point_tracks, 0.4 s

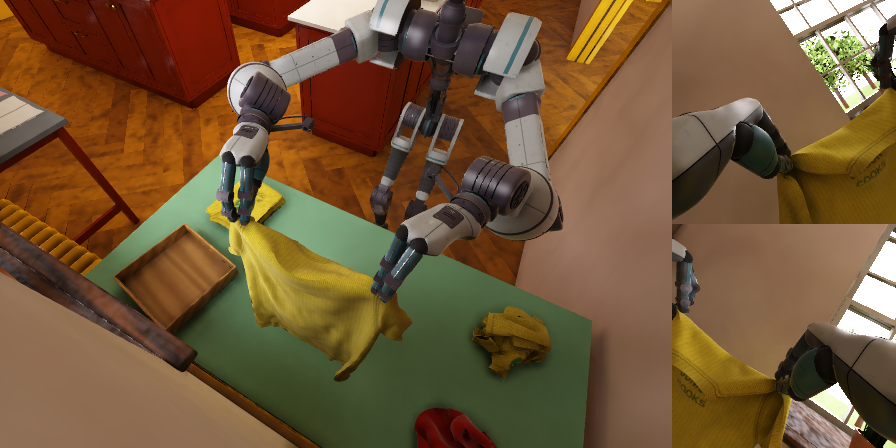R -171 -20 581, -15 97 17, -11 15 -98, 0, tips 21 47 154, 30 63 155, 6 61 154. L 75 97 507, -53 79 29, 50 1 87, 0, tips 19 -44 154, 26 -63 155, 6 -63 155. Base. Camera 974, 2 -58 -82
0: (247.6, 145.1, 0.561)
1: (243.0, 211.4, 0.591)
2: (238.6, 212.8, 0.571)
3: (0.021, 0.047, 0.154)
4: (0.030, 0.063, 0.155)
5: (0.006, 0.061, 0.154)
10: (429.0, 224.0, 0.472)
11: (384.5, 282.9, 0.516)
12: (379.8, 284.8, 0.498)
13: (0.019, -0.044, 0.154)
14: (0.026, -0.063, 0.155)
15: (0.006, -0.063, 0.155)
base: (0.000, 0.000, 0.000)

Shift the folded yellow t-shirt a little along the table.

0: (248.1, 145.0, 0.561)
1: (243.3, 211.3, 0.591)
2: (239.0, 212.6, 0.571)
3: (0.024, 0.072, 0.144)
4: (0.029, 0.047, 0.148)
5: (0.007, 0.054, 0.151)
10: (429.2, 223.9, 0.473)
11: (384.6, 282.9, 0.516)
12: (380.0, 284.8, 0.499)
13: (0.024, -0.069, 0.145)
14: (0.028, -0.046, 0.149)
15: (0.007, -0.056, 0.151)
